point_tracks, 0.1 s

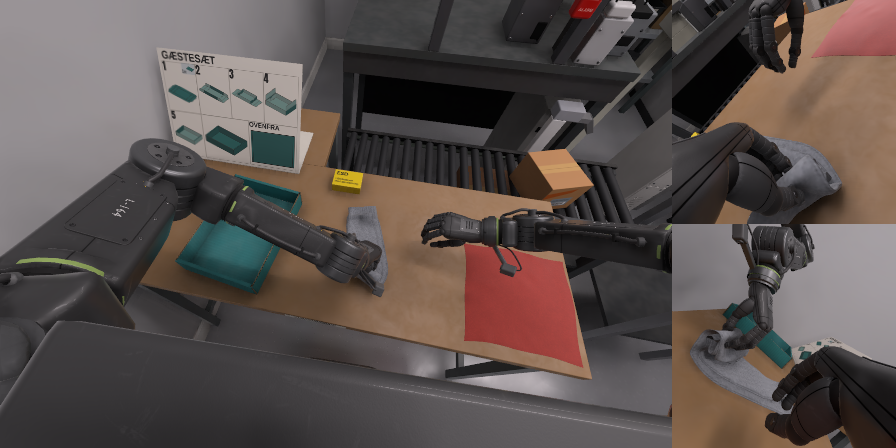R 225 43 663, -45 35 83, -85 -46 -27, 12, tips 12 27 104, 18 51 105, 3 51 105, -11 52 102, -23 54 91. L 76 113 660, 1 63 77, -58 64 -51, 9, tips 14 -27 106, 18 -49 106, 3 -47 105, -11 -42 103, -23 -43 92. Base. Head 8 59. Camera 1473, 0 -52 -86
0: (471.9, 223.6, 0.564)
1: (434.0, 243.8, 0.667)
2: (424.0, 238.0, 0.659)
3: (0.012, 0.027, 0.104)
4: (0.018, 0.051, 0.105)
5: (0.003, 0.051, 0.105)
6: (-0.011, 0.052, 0.102)
7: (-0.023, 0.054, 0.091)
10: (371.3, 240.9, 0.567)
11: (363.7, 274.8, 0.653)
12: (370.0, 266.0, 0.667)
13: (0.014, -0.027, 0.106)
14: (0.018, -0.049, 0.106)
15: (0.003, -0.047, 0.105)
16: (-0.011, -0.042, 0.103)
17: (-0.023, -0.043, 0.092)
base: (0.000, 0.000, 0.000)
head: (0.145, 1.027)

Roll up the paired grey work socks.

0: (471.9, 223.6, 0.564)
1: (434.0, 243.9, 0.667)
2: (423.9, 238.0, 0.659)
3: (0.012, 0.027, 0.105)
4: (0.018, 0.052, 0.105)
5: (0.003, 0.051, 0.106)
10: (369.8, 237.6, 0.568)
11: (362.3, 277.2, 0.641)
12: (366.1, 271.3, 0.654)
13: (0.013, -0.033, 0.104)
14: (0.018, -0.046, 0.105)
15: (0.004, -0.045, 0.105)
16: (-0.011, -0.041, 0.102)
